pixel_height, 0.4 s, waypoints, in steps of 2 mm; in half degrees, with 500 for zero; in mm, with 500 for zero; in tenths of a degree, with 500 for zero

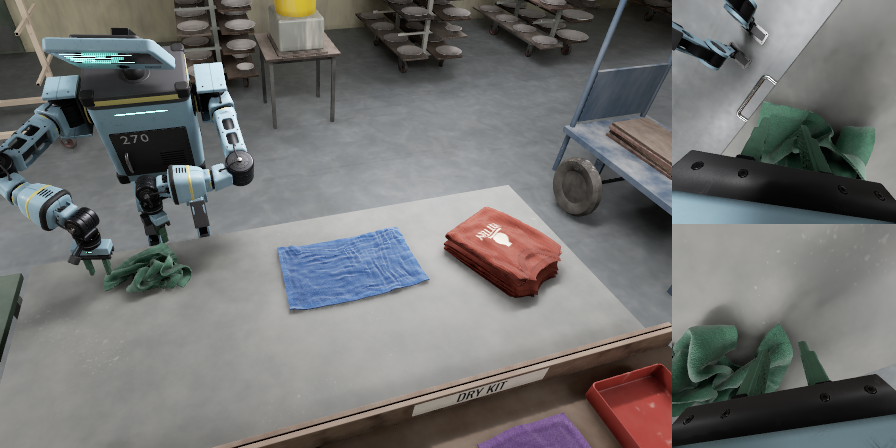R -742 1127 1028, -5 100 -1, -99 -5 -11, 40. L -592 1128 1202, 1 100 0, 68 0 -73, 39. Base. Camera 2004, 2 66 75, 100 -3 0

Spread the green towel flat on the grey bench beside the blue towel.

R108282408500485502500 L161246408500511500500 B500500500
